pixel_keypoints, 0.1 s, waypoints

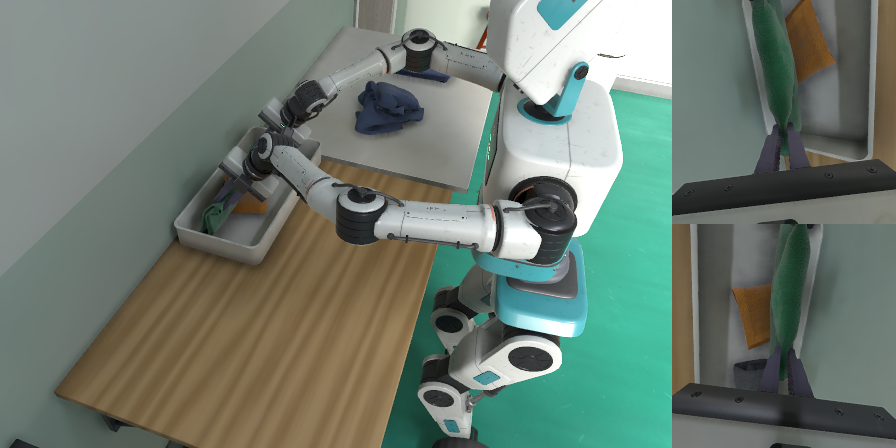R -213 -197 1430, -59 42 69, -74 -62 -25, 12. L -282 -54 1291, -59 42 69, 74 63 26, 13. Base. Camera 1788, 3 -71 -70

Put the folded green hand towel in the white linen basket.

R448361503429401502422392504 L414439506394478505387468506 B500500500
